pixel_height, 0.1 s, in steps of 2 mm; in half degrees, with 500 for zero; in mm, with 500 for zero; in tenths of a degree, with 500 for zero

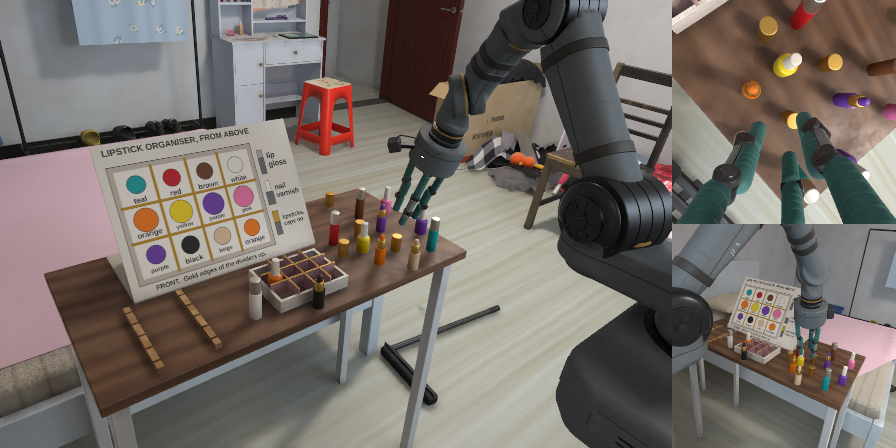R 186 495 962, -22 95 22, -67 -31 68, 36. Base. Camera 1375, 3 48 87, 100 -6 0

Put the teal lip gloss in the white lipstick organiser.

R424208439500497500500 B500500500
